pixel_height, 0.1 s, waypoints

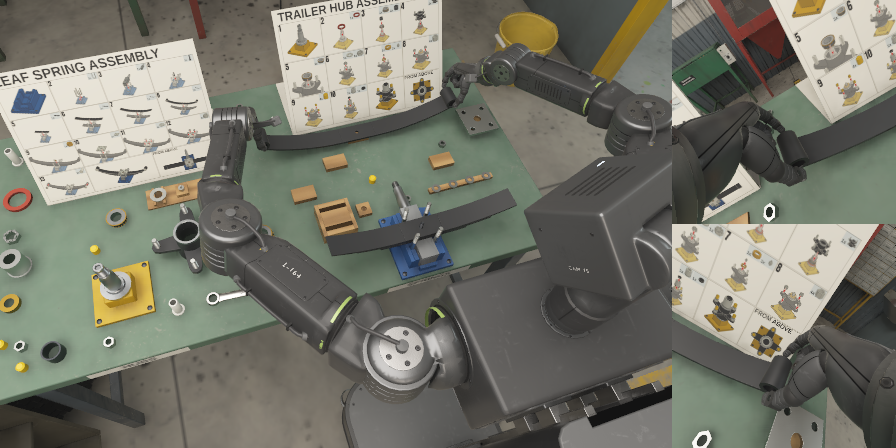R 318 900 880, -25 97 -8, -30 0 95, 38, tips 12 4 104, 13 74 105, 6 36 62, -8 34 55, -18 33 50. L -151 900 732, 25 97 7, 30 0 -95, 38, tips 13 -5 105, 13 -74 105, 6 -36 62, -8 -34 56, -18 -33 50. Base. Camera 988, 3 88 48, 100 -3 0

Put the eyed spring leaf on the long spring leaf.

R449095079500501500498t500503500i500497500m500500500r500500500l500500500 L260137078501500501498t500498500i500503500m500500500l500500500 B500500500
